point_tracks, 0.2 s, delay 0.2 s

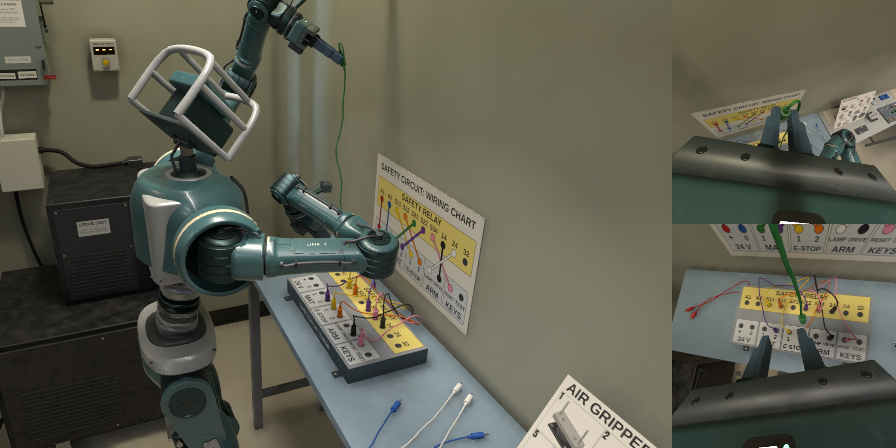R -34 39 1433, 40 59 70, 69 32 -65, 36. L 5 -395 1288, 82 55 16, -10 41 -90, 12. Base. Camera 1774, 3 -91 -42
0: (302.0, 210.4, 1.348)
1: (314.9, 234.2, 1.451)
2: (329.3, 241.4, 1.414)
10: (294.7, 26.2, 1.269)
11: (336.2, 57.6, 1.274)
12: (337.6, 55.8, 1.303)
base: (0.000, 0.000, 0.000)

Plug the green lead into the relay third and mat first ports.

0: (302.0, 210.5, 1.348)
1: (315.0, 234.3, 1.451)
2: (329.3, 241.5, 1.414)
10: (294.8, 26.2, 1.269)
11: (336.5, 57.3, 1.279)
12: (337.4, 56.1, 1.297)
